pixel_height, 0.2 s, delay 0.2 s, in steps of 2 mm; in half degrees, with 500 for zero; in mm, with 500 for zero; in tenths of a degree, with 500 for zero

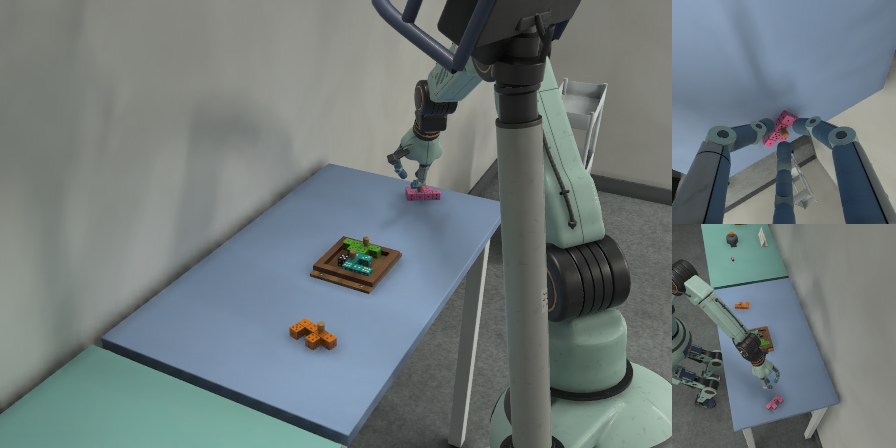R 183 722 1518, -10 91 40, -15 -41 90, 25, tips 0 -21 147, 17 10 147, -17 10 147. Base. Camera 1608, 0 49 87, 100 0 0

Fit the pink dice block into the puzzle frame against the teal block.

R420170439508523514499i500500500m500500500
